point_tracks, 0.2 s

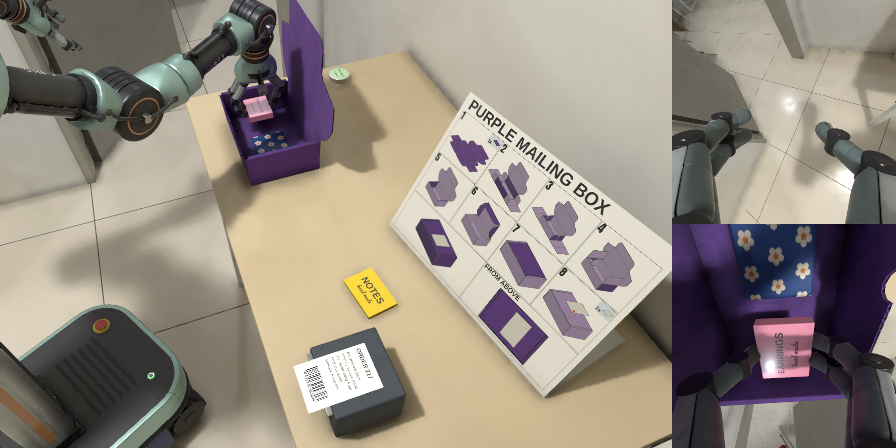R -179 -272 1234, -7 53 85, -94 25 -24, 49, tips 0 -32 145, 12 34 146, -12 33 147. L -666 -470 1327, 21 -1 98, 63 76 -13, 66, tips 0 42 145, 12 -41 147, -12 -41 146. Base. Camera 1623, -1 -65 -76
0: (254.5, 63.9, 1.132)
1: (271.7, 101.6, 1.242)
2: (242.6, 107.5, 1.225)
3: (0.000, -0.032, 0.145)
4: (0.012, 0.034, 0.146)
5: (-0.012, 0.033, 0.147)
10: (27.9, 15.3, 1.210)
11: (75.3, 45.5, 1.322)
12: (55.5, 20.5, 1.333)
13: (0.000, 0.042, 0.145)
14: (0.012, -0.041, 0.147)
15: (-0.012, -0.041, 0.146)
base: (0.000, 0.000, 0.000)

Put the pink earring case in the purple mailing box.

0: (258.4, 78.7, 1.160)
1: (272.1, 114.6, 1.268)
2: (249.9, 119.4, 1.256)
3: (0.000, -0.015, 0.140)
4: (0.012, 0.019, 0.143)
5: (-0.012, 0.018, 0.143)
10: (27.8, 15.3, 1.210)
11: (75.2, 45.5, 1.322)
12: (55.4, 20.5, 1.333)
14: (0.012, -0.042, 0.146)
